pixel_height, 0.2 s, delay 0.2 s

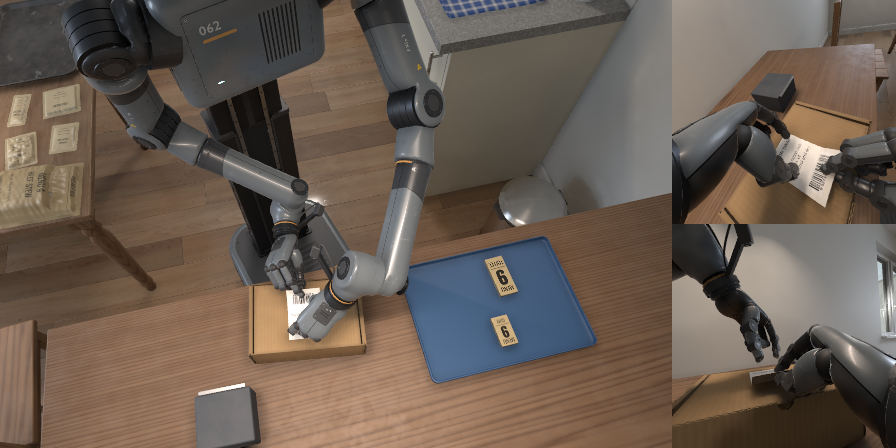R -112 1043 386, 39 48 -79, -49 -62 -62, 0, tips 17 41 123, 24 53 124, 6 44 67, -13 42 59. L -93 1017 318, -21 94 27, 55 -11 83, 24, tips 17 -19 123, 26 -75 124, 6 -43 75, -13 -40 66. Base. Camera 1147, -2 88 47, 100 3 0

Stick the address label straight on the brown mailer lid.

R299290104502500500500t502502499i500498499m500500500r500500500 L305319113500500500501t500500500i500500500m500500500r500500499
